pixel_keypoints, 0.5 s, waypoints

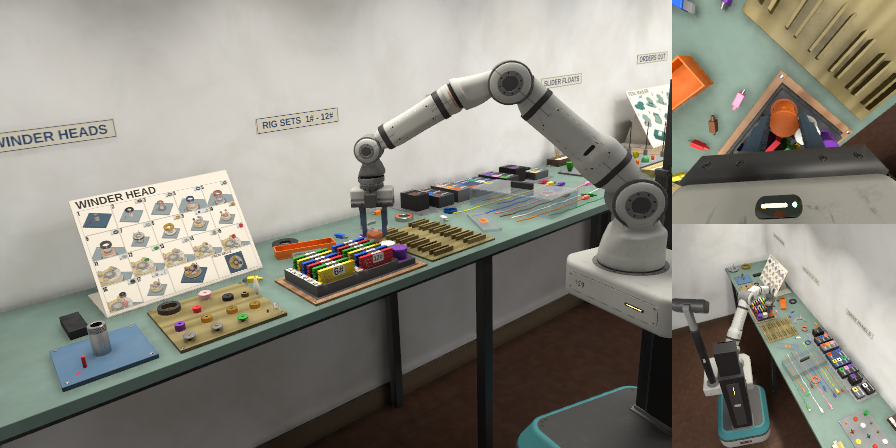R 105 19 1451, 8 95 29, 98 -2 -22, 42. Base. Camera 509, -8 -95 -28

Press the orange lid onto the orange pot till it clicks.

R536460505528523505548523506 B500500500
